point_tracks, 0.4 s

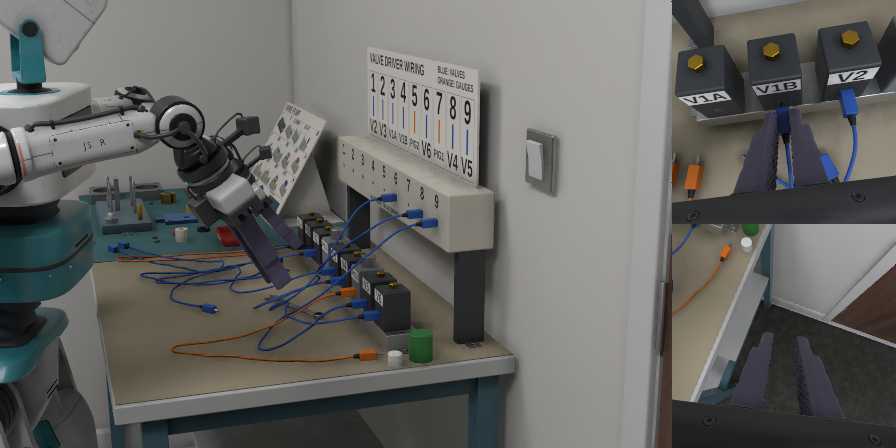R -84 70 1388, 46 77 44, 47 21 -86, 23. L -90 38 2174, 62 70 36, 27 23 -93, 13. Base. Camera 626, -2 -97 -24
0: (230.2, 206.2, 1.336)
1: (267.7, 270.1, 1.407)
2: (280.6, 277.8, 1.370)
10: (257.4, 201.6, 2.131)
11: (295.1, 242.6, 2.159)
12: (291.5, 238.8, 2.189)
base: (0.000, 0.000, 0.000)

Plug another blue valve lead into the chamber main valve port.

0: (230.5, 206.4, 1.336)
1: (267.9, 270.3, 1.407)
2: (280.8, 278.0, 1.370)
10: (262.8, 201.2, 2.135)
11: (299.8, 241.3, 2.168)
12: (297.6, 239.0, 2.187)
